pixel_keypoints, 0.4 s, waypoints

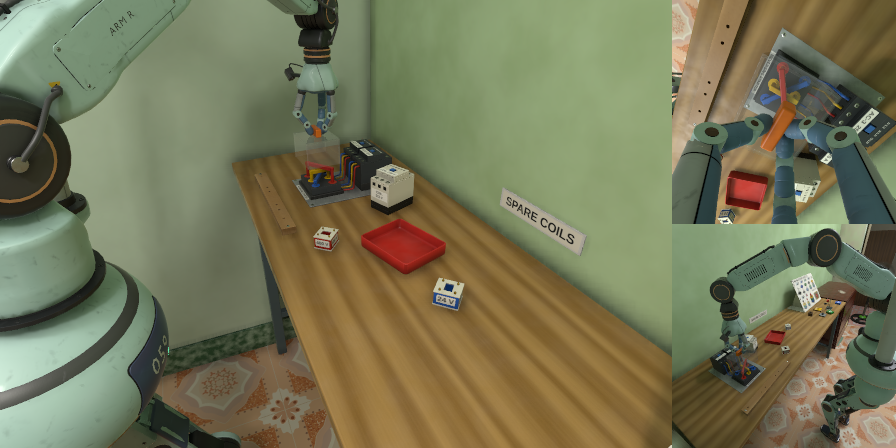R -41 -228 986, 0 87 50, 94 -18 30, 8, tips 0 -20 146, 8 4 144, -6 4 145. Base. Camera 462, -5 -86 -51

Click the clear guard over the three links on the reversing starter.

R483289506480366510488364507t500519490i497489496m507485492 B500500500
